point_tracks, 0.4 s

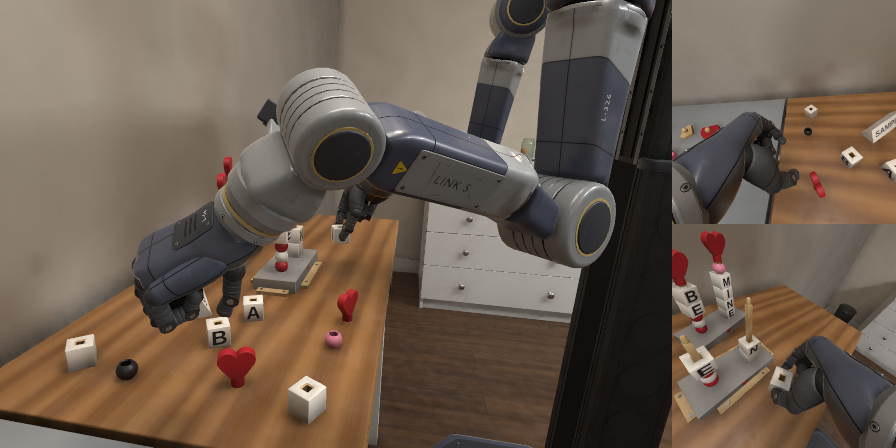R 10 13 794, -40 90 17, -23 -27 93, 14, tips 15 25 124, 15 65 125, 7 44 65, -9 41 58, -21 40 52. L -143 85 408, -12 76 63, 97 -4 24, 27, tips 15 -17 124, 15 -76 125, 6 -43 74, -10 -40 66, -21 -39 59. Base. Camera 321, 2 -96 -28
0: (365.0, 172.9, 0.774)
1: (342.1, 232.1, 0.778)
2: (337.9, 227.1, 0.810)
3: (0.015, 0.025, 0.124)
4: (0.015, 0.065, 0.125)
5: (0.007, 0.044, 0.065)
6: (-0.009, 0.041, 0.058)
7: (-0.021, 0.040, 0.052)
10: (177.0, 215.0, 0.331)
11: (216.7, 305.6, 0.413)
12: (166.9, 310.1, 0.402)
13: (0.015, -0.017, 0.124)
14: (0.015, -0.076, 0.125)
15: (0.006, -0.043, 0.074)
16: (-0.010, -0.040, 0.066)
17: (-0.021, -0.039, 0.059)
base: (0.000, 0.000, 0.000)

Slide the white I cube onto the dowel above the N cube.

0: (357.8, 155.4, 0.780)
1: (337.8, 214.8, 0.779)
2: (332.6, 212.4, 0.796)
3: (0.016, 0.040, 0.121)
4: (0.017, 0.051, 0.121)
5: (0.007, 0.045, 0.063)
6: (-0.010, 0.042, 0.057)
7: (-0.021, 0.041, 0.052)
10: (176.9, 215.0, 0.331)
11: (216.5, 305.7, 0.413)
12: (166.9, 310.1, 0.402)
